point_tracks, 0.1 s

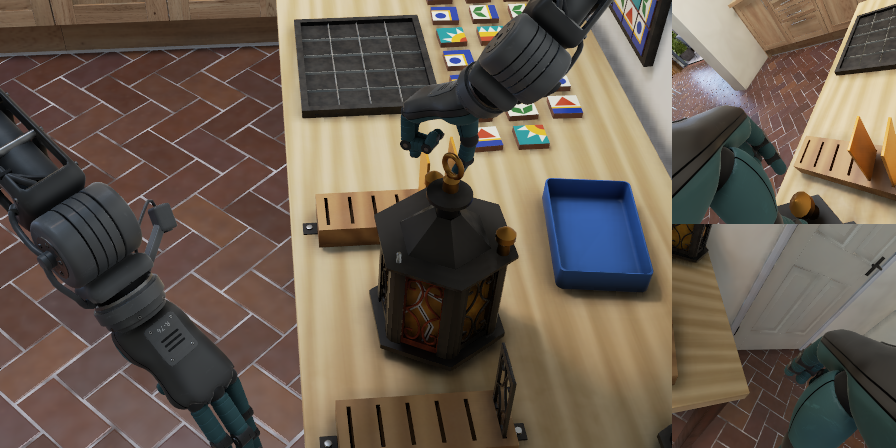R -127 188 885, 1 73 69, 77 43 -46, 96, tips 15 -12 123, 21 106 124, 4 106 125, -13 107 122. L 127 -84 1141, 0 73 68, 79 42 -45, 31, tips 15 -15 124, 15 -78 125, 7 -44 74, -10 -40 66. Base. Camera 1752, 0 -72 -69
0: (191.4, 336.3, 0.802)
1: (164.8, 384.2, 0.911)
2: (248.5, 447.0, 0.858)
3: (0.015, -0.012, 0.123)
4: (0.021, 0.106, 0.124)
5: (0.004, 0.106, 0.125)
6: (-0.013, 0.107, 0.122)
10: (442.6, 77.4, 1.059)
11: (452.2, 164.8, 1.130)
12: (418.4, 149.4, 1.153)
13: (0.015, -0.015, 0.124)
14: (0.015, -0.078, 0.125)
15: (0.007, -0.044, 0.074)
16: (-0.010, -0.040, 0.066)
base: (0.000, 0.000, 0.000)

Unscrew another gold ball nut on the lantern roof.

10: (442.1, 82.4, 1.064)
11: (450.1, 168.3, 1.136)
12: (419.6, 154.3, 1.157)
13: (0.015, -0.020, 0.124)
14: (0.015, -0.073, 0.125)
15: (0.007, -0.044, 0.075)
